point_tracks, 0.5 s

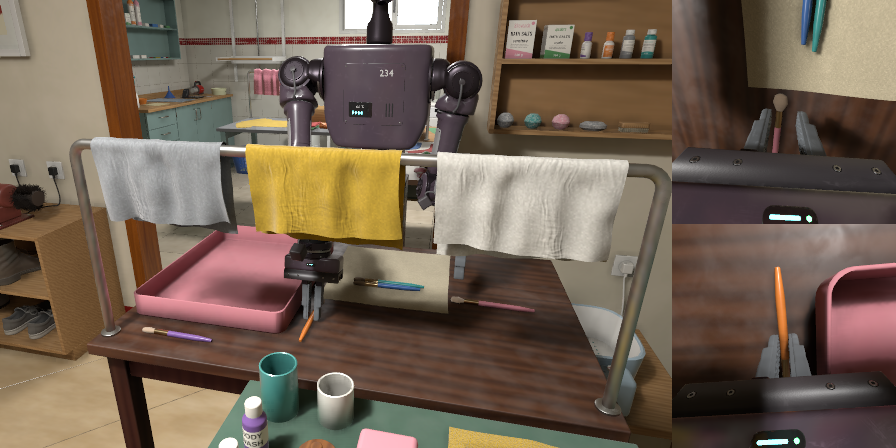R -48 181 930, -4 99 15, -97 -8 21, 10. L 267 102 990, -5 98 19, 27 -17 95, 29. Base. Camera 510, 0 -94 -35
0: (313.5, 254.4, 0.911)
1: (318.5, 312.9, 0.927)
2: (304.1, 311.2, 0.933)
10: (463.8, 215.4, 0.967)
11: (458.5, 267.0, 1.013)
12: (458.2, 273.1, 0.966)
base: (0.000, 0.000, 0.000)

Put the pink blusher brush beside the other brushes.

0: (313.6, 254.4, 0.911)
1: (318.2, 312.9, 0.927)
2: (304.7, 311.3, 0.933)
10: (498.3, 231.4, 0.928)
11: (491.5, 280.9, 0.986)
12: (492.2, 290.4, 0.941)
